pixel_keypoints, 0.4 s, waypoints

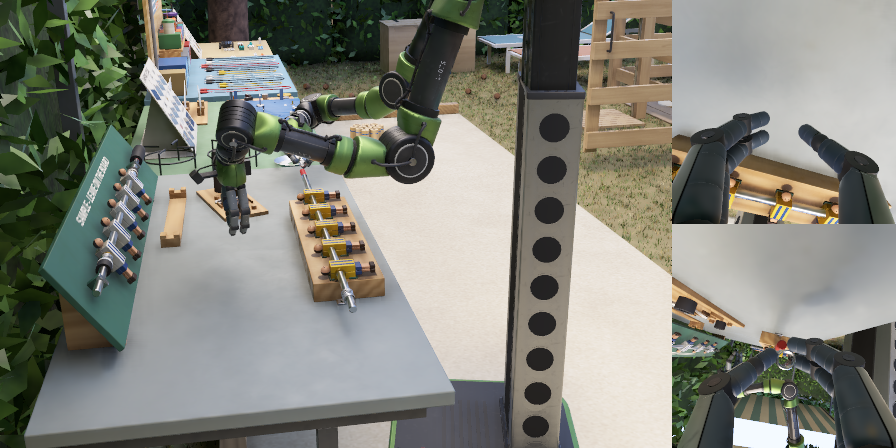R -98 -175 2275, 13 78 -61, 91 14 39, 13, tips 0 -16 145, 12 12 145, -12 17 146. L -211 -1 1715, 3 94 34, -39 -30 87, 31, tips 0 25 145, 12 -24 147, -12 -23 147. Base. Camera 1514, -3 -94 -35

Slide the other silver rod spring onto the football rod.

R458369501459414503465416500t500503499i500500500m500493497 L394415500395493498402503502t500499500i500500500m500500500 B500500500
